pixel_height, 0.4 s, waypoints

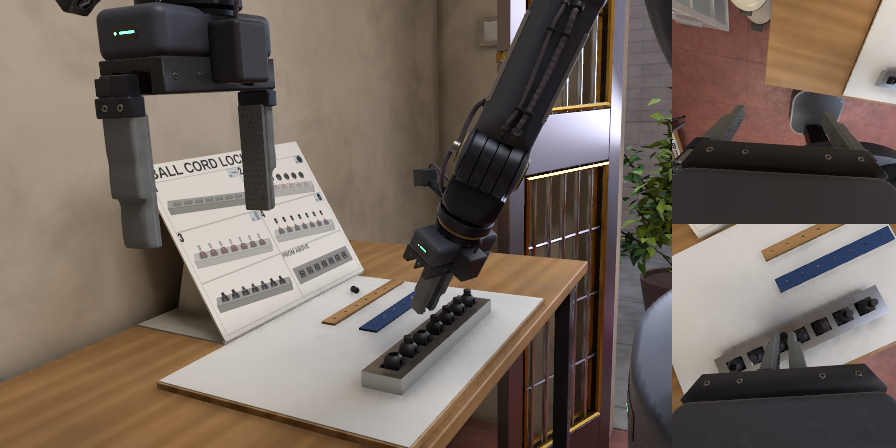R 105 286 843, -31 87 39, 79 0 62, 11. L -87 72 418, 0 100 0, 45 0 89, 110. Camera 369, -1 20 98, 100 5 0

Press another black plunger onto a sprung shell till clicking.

R426307079514493510497 L207207297500500500500
